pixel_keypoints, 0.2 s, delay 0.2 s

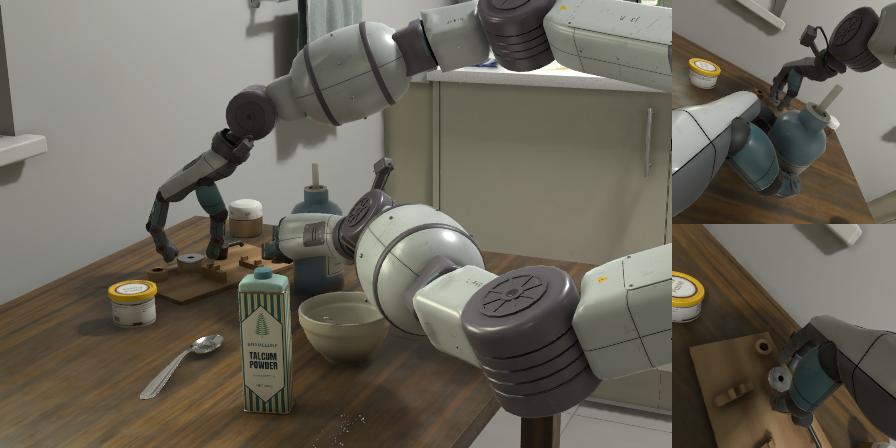R -239 41 1793, 4 96 28, -99 1 11, 49, tips 22 24 153, 33 93 154, 9 93 155. L -28 36 1701, 10 22 97, 99 -1 -11, 73, tips 21 -11 153, 29 -104 155, 5 -106 154. Base. Camera 585, -3 -96 -28

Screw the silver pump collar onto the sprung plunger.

R350442502378546502334548502t500499500i500501500m500499500 L471507500505532501456533500t501482499i500510500m500508499 B500500500
